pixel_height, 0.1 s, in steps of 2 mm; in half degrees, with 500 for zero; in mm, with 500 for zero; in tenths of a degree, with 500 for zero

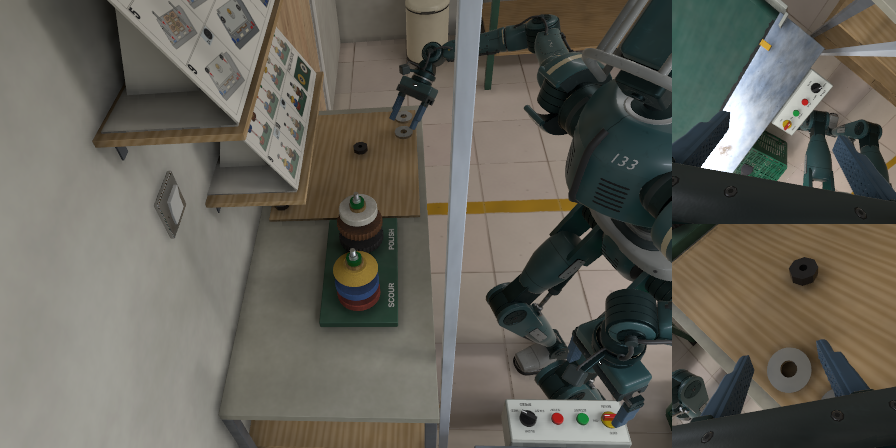R 78 1049 1351, -49 71 -51, -71 1 70, 68. L 320 894 413, 0 100 0, -31 0 95, 110. Base. Camera 1906, -9 74 67, 99 12 0

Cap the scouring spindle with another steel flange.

R403124421500504500500 L595386506 B500500500
